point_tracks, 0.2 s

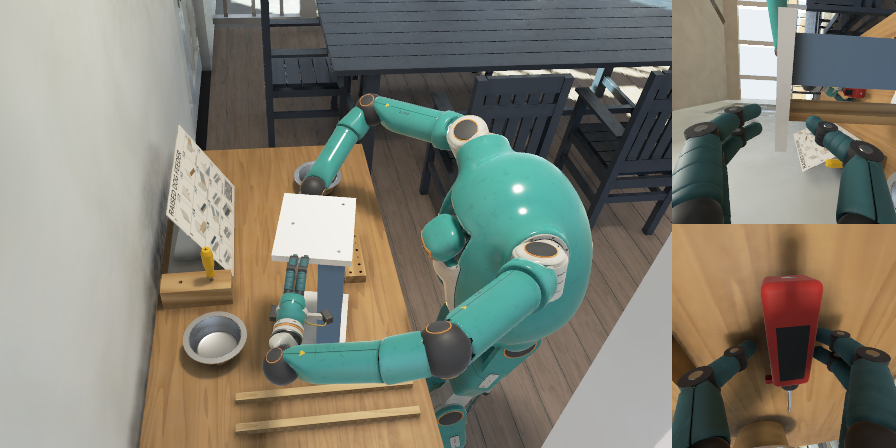R -104 44 1793, -17 61 78, -98 -4 -18, 62, tips 0 -40 145, 12 39 147, -12 39 146. L -77 102 1226, 10 -68 73, -4 73 68, 49, tips 0 33 145, 12 -33 147, -12 -32 147. Base. Camera 1283, 4 -73 -68
0: (306.8, 213.2, 1.699)
1: (314.9, 237.5, 1.800)
2: (288.8, 236.5, 1.785)
3: (0.000, -0.040, 0.145)
4: (0.012, 0.039, 0.147)
5: (-0.012, 0.039, 0.146)
10: (290.4, 315.3, 1.138)
11: (299.2, 281.4, 1.249)
12: (299.0, 259.7, 1.202)
13: (0.000, 0.033, 0.145)
14: (0.012, -0.033, 0.147)
15: (-0.012, -0.032, 0.147)
base: (0.000, 0.000, 0.000)

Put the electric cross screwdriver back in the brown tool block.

0: (307.1, 212.1, 1.696)
1: (315.2, 236.5, 1.796)
2: (289.0, 235.5, 1.782)
3: (0.000, -0.041, 0.145)
4: (0.012, 0.040, 0.147)
5: (-0.012, 0.040, 0.147)
15: (-0.012, -0.033, 0.147)
